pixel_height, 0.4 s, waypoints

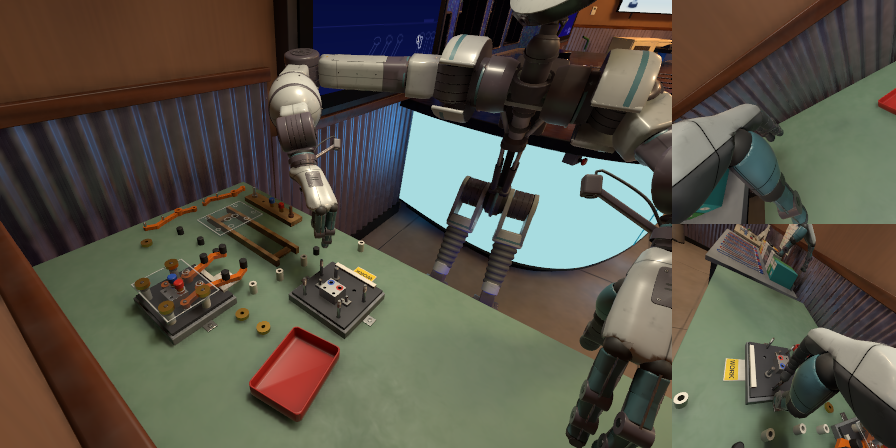R -15 481 654, 3 100 -6, 33 -6 -94, 9, tips 21 38 153, 23 79 155, 9 54 86. L 311 360 220, -1 100 0, 55 0 84, 119, tips 21 14 152, 30 -130 154, 6 -130 154. Base. Camera 600, 2 56 83, 100 -4 0

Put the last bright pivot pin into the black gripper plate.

R291208118503525500501t500500500i500499500m500500507 L589380241500500500500 B500500500
